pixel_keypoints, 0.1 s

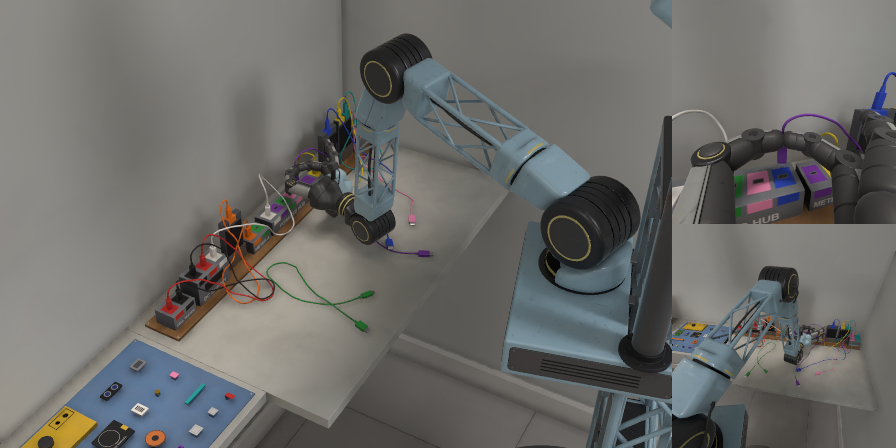R -101 -142 2408, -68 -51 53, 73 -42 54, 0, tips 0 -12 159, 30 104 172, 0 7 161, -30 105 171. Base. Camera 2290, -2 -79 -61

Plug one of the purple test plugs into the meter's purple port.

R491449500457417500463413500t500511493i500493504m500482488r500492504 B500500500
